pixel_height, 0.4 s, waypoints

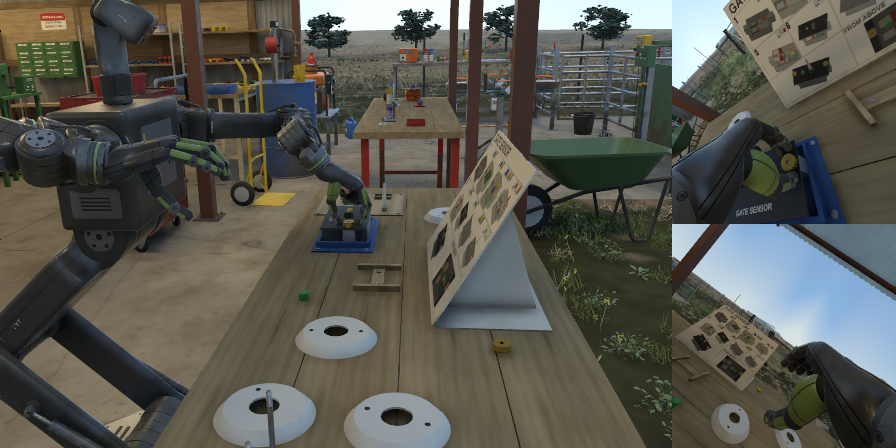R -203 215 893, 69 71 11, 71 -70 10, 70, tips 15 5 125, 21 89 126, 4 89 125, -12 90 122, -27 91 108. L 18 399 1350, 4 100 -1, -100 4 -9, 29, tips 15 -25 125, 24 -68 125, 7 -69 126, -10 -40 66, -22 -39 59. Base. Camera 460, -1 29 96, 100 3 0

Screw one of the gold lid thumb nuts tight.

R203191245500500500499t500500500i500500500m500500500r500500500l500500500 L348218062499500501489t500494500i500505500m500506500r500500500l500500500 B500500500
